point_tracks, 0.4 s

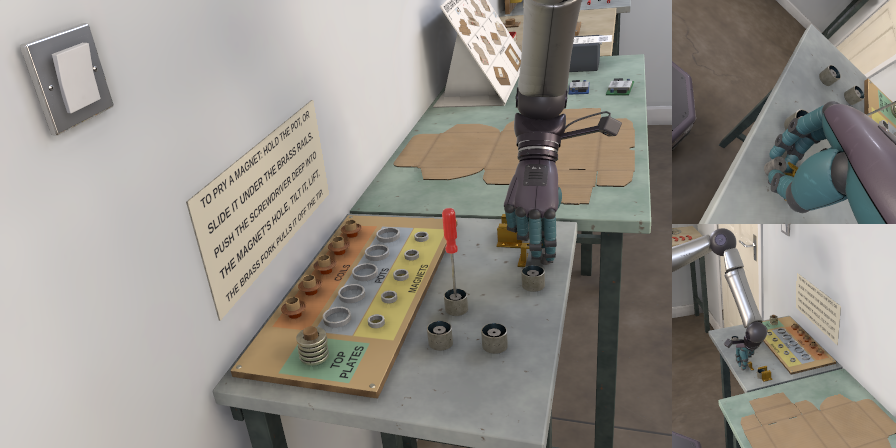R 323 39 1037, 15 88 44, -36 46 -81, 6, tips 16 37 123, 24 61 125, 6 56 124, -10 40 60, -21 40 54. Base. Camera 554, -15 -88 -44
0: (543.0, 177.6, 0.984)
1: (544.5, 244.2, 1.048)
2: (542.7, 252.7, 1.027)
3: (0.016, 0.037, 0.123)
4: (0.024, 0.061, 0.125)
5: (0.006, 0.056, 0.124)
6: (-0.010, 0.040, 0.060)
7: (-0.021, 0.040, 0.054)
base: (0.000, 0.000, 0.000)

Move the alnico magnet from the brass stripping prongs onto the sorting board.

0: (552.4, 158.8, 0.966)
1: (553.7, 228.8, 1.027)
2: (552.1, 235.0, 1.011)
3: (0.017, 0.049, 0.119)
4: (0.022, 0.050, 0.122)
5: (0.006, 0.052, 0.123)
6: (-0.010, 0.041, 0.057)
7: (-0.021, 0.041, 0.051)
